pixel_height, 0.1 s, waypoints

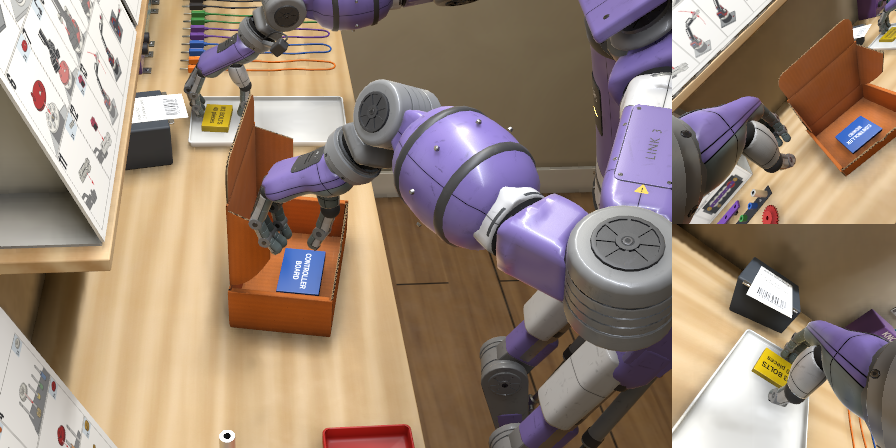R -169 883 1435, -1 100 0, -100 -1 -1, 55, tips 15 12 124, 21 82 125, 4 82 125, -13 83 122. L -18 707 874, -2 100 1, 96 2 -27, 21, tips 15 -29 125, 21 -64 126, 4 -65 125, -13 -65 121. Base. Camera 909, 2 62 79, 100 -4 0

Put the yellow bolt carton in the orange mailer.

R218112018499499501499t500501500i500498500m500499500r500498500 L297234203500500500501t500499500m500500501r500499500 B500500500
